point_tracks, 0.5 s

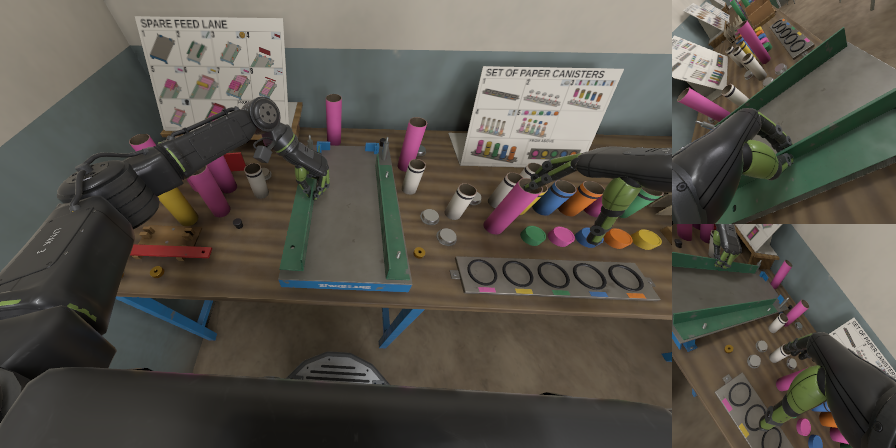R 366 -24 402, 0 58 82, -38 -76 53, 96, tips 15 -12 123, 21 106 124, 4 106 125, -13 107 122, -28 104 102. L -61 -80 655, -4 67 74, -100 -3 -4, 0, tips 14 -40 124, 24 -52 125, 7 -53 124, -9 -38 58, -22 -40 51. Base. Head 3 55. Camera 611, 0 -57 -82
0: (633.2, 146.8, 0.304)
1: (594.2, 236.1, 0.371)
2: (532.0, 184.1, 0.433)
3: (0.015, -0.012, 0.123)
4: (0.021, 0.106, 0.124)
5: (0.004, 0.106, 0.125)
6: (-0.013, 0.107, 0.122)
7: (-0.028, 0.104, 0.102)
10: (310.4, 152.8, 0.566)
11: (308.0, 192.6, 0.654)
12: (315.6, 192.8, 0.655)
13: (0.014, -0.040, 0.124)
14: (0.024, -0.052, 0.125)
15: (0.007, -0.053, 0.124)
16: (-0.009, -0.038, 0.058)
17: (-0.022, -0.040, 0.051)
base: (0.000, 0.000, 0.000)
head: (0.051, 0.958)

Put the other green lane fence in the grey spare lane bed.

0: (633.1, 146.9, 0.304)
1: (594.2, 236.2, 0.371)
2: (531.9, 184.1, 0.433)
10: (310.9, 157.0, 0.574)
11: (308.3, 195.7, 0.663)
12: (315.8, 195.9, 0.664)
13: (0.021, -0.076, 0.103)
14: (0.018, -0.032, 0.115)
15: (0.004, -0.035, 0.114)
17: (-0.021, -0.041, 0.051)
